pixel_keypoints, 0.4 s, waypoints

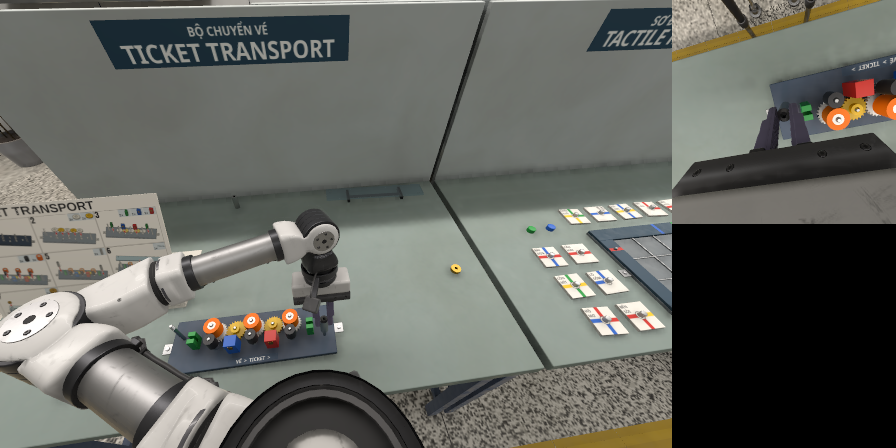R -27 206 573, 3 86 50, -99 9 -9, 16. Base. Camera 1471, 0 -69 -72

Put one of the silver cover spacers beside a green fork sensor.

R484590543492648538483649540 B500500500
